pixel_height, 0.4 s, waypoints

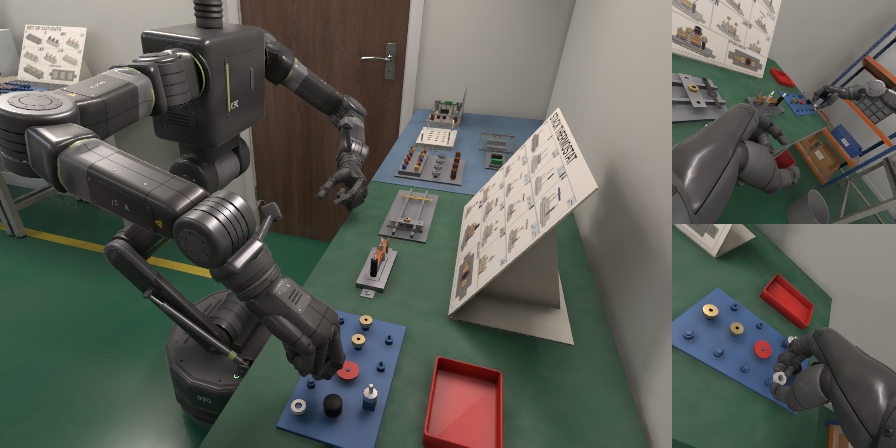R -30 441 396, 0 100 0, 95 0 -32, 13, tips 15 33 124, 24 60 125, 6 61 125, -10 41 61, -21 40 55. L -8 421 850, -67 21 -72, -73 0 68, 19, tips 15 -23 125, 15 -71 125, 6 -44 74, -10 -40 66, -21 -39 60. Base. Camera 491, 1 50 87, 100 -1 0

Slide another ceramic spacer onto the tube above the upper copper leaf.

R309360054500500500487t501506499i500497499m500498499r500500500l500500500 L329197070500500500501t500500500i499500500m500500501r500499500l500500500 B500500500
